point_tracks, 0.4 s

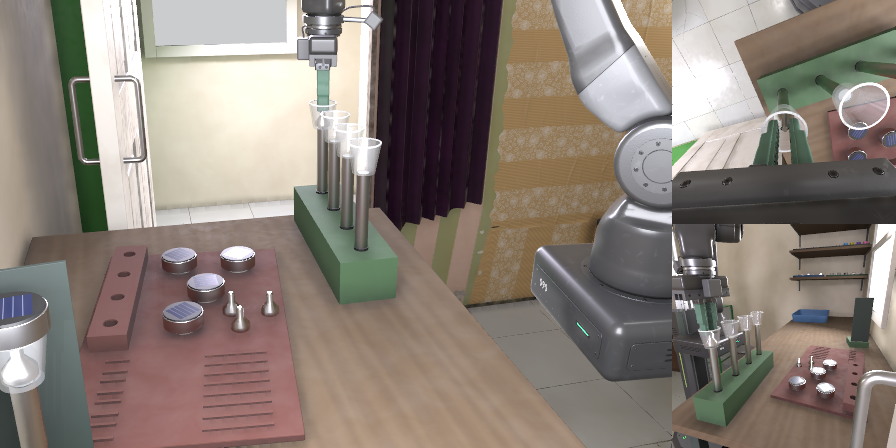R -23 -214 1244, -1 93 37, 1 37 -93, 11. Camera 527, 1 -92 -39
0: (322.4, 32.8, 1.199)
1: (322.2, 100.5, 1.258)
2: (322.1, 104.2, 1.229)

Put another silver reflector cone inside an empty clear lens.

0: (320.1, 10.4, 1.166)
1: (319.9, 80.9, 1.226)
2: (319.8, 84.4, 1.196)
